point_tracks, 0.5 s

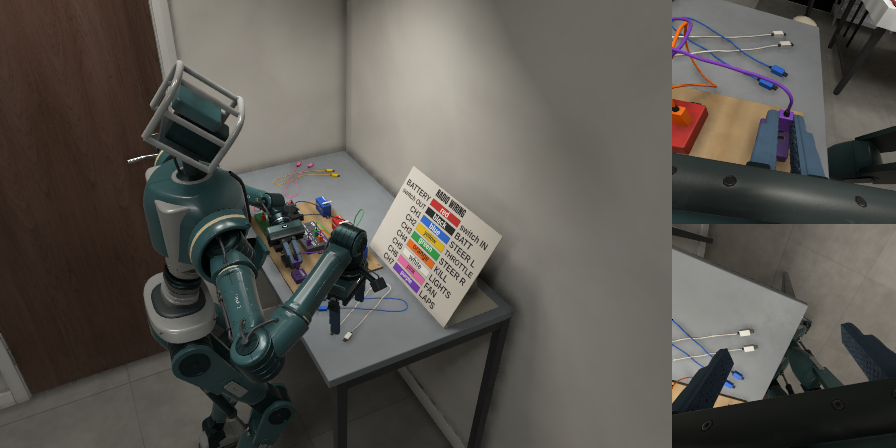R 27 204 1291, 0 82 57, -48 50 -72, 110. L -119 109 1663, 38 84 -39, -90 24 -35, 13. Base. Camera 1109, -1 -82 -57
0: (347.7, 271.2, 1.222)
1: (359.4, 294.4, 1.338)
2: (333.3, 328.9, 1.244)
10: (281.4, 225.6, 1.710)
11: (289.9, 260.8, 1.657)
12: (300.1, 257.9, 1.669)
base: (0.000, 0.000, 0.000)

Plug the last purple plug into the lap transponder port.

0: (347.8, 271.2, 1.223)
1: (359.5, 294.5, 1.338)
2: (333.4, 329.0, 1.244)
10: (281.1, 227.9, 1.712)
11: (291.6, 262.7, 1.662)
12: (297.8, 260.9, 1.669)
